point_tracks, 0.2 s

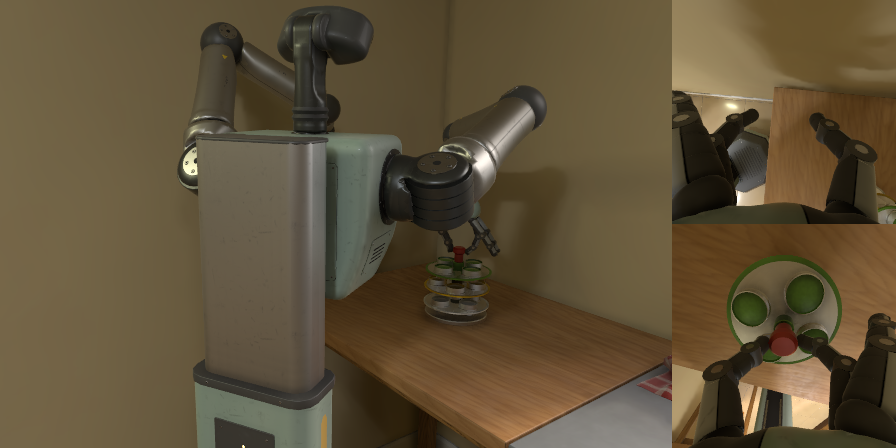R 337 65 1506, -2 97 22, 88 13 -45, 29, tips 0 -25 145, 23 94 136, 0 22 146, -23 97 134. L -112 -60 1548, -30 76 58, 81 -12 57, 59, tips 0 40 145, 23 -101 131, 0 -38 147, -23 -102 129. Base. Camera 582, 1 -98 -22
0: (462.3, 203.5, 1.479)
1: (450.2, 245.5, 1.517)
2: (467.8, 248.2, 1.495)
3: (0.000, -0.025, 0.145)
4: (0.023, 0.094, 0.136)
5: (0.000, 0.022, 0.146)
6: (-0.023, 0.097, 0.134)
10: (306.7, 166.7, 1.478)
11: (306.9, 200.3, 1.571)
12: (282.7, 203.0, 1.525)
13: (0.000, 0.040, 0.145)
14: (0.023, -0.101, 0.131)
15: (0.000, -0.038, 0.147)
16: (-0.023, -0.102, 0.129)
base: (0.000, 0.000, 0.000)

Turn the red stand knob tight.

0: (462.0, 203.4, 1.480)
1: (453.0, 245.7, 1.516)
2: (464.6, 247.9, 1.495)
3: (0.000, -0.016, 0.142)
4: (0.023, 0.087, 0.141)
5: (0.000, 0.009, 0.142)
6: (-0.023, 0.090, 0.139)
10: (306.7, 166.7, 1.478)
11: (306.9, 200.3, 1.571)
12: (282.6, 202.9, 1.525)
13: (0.000, 0.040, 0.146)
14: (0.023, -0.104, 0.128)
